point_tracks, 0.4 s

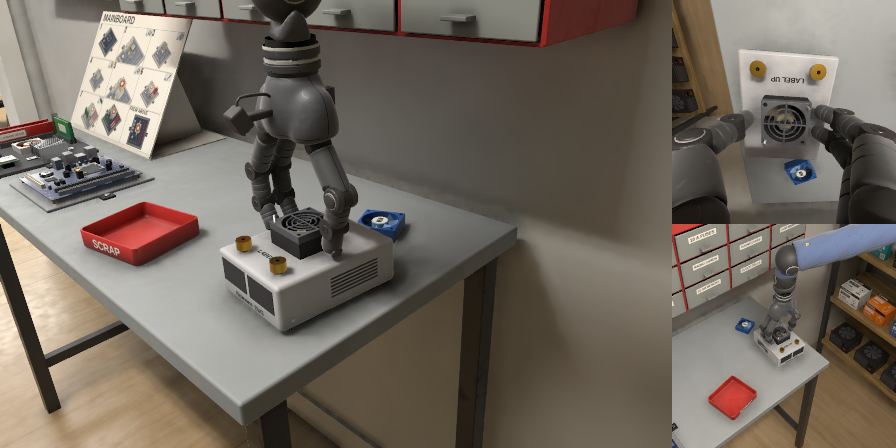R -37 -1 681, 4 90 44, -63 -32 71, 79, tips 0 -51 177, 15 50 178, -15 50 178. Base. Camera 1140, -5 -90 -43
0: (296.0, 123.0, 0.628)
1: (329.5, 235.8, 0.646)
2: (280.2, 209.3, 0.716)
3: (0.000, -0.051, 0.177)
4: (0.015, 0.050, 0.178)
5: (-0.015, 0.050, 0.178)
base: (0.000, 0.000, 0.000)

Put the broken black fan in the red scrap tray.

0: (296.1, 123.0, 0.628)
1: (324.8, 233.2, 0.652)
2: (284.3, 211.4, 0.710)
3: (0.000, -0.041, 0.177)
4: (0.015, 0.043, 0.178)
5: (-0.015, 0.042, 0.178)
